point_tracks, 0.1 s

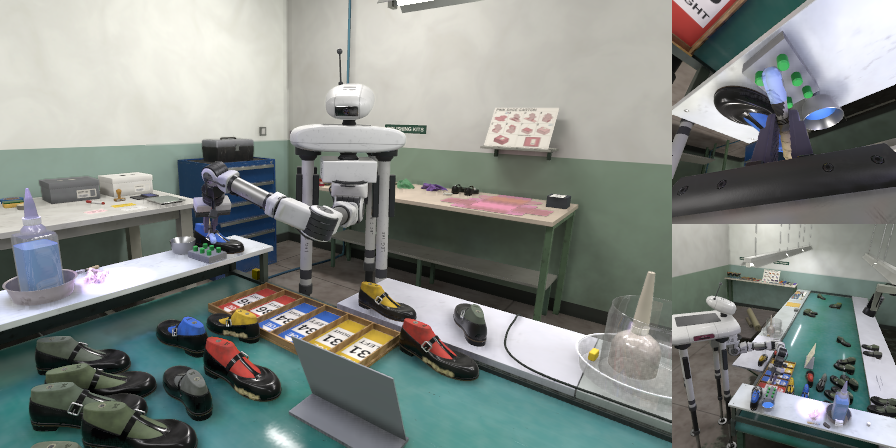R -427 15 1433, -26 75 60, -86 10 -50, 14. Base. Camera 1326, 2 -97 -24
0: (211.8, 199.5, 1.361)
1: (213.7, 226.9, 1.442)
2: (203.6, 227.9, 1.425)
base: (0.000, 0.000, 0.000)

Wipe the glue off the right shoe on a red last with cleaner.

0: (225.7, 206.3, 1.331)
1: (225.3, 235.1, 1.405)
2: (219.2, 235.9, 1.395)
